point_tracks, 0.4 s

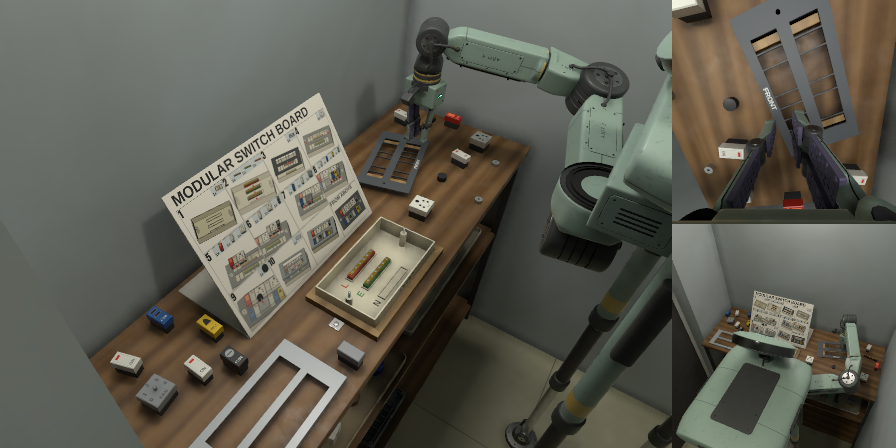R 209 -229 1231, -1 73 68, -74 -47 48, 20. Base. Camera 1566, 1 -73 -69
0: (424.0, 89.1, 1.149)
1: (424.0, 135.7, 1.221)
2: (410.9, 129.7, 1.240)
base: (0.000, 0.000, 0.000)

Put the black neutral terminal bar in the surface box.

0: (430.2, 70.2, 1.220)
1: (429.9, 115.1, 1.293)
2: (417.7, 109.6, 1.313)
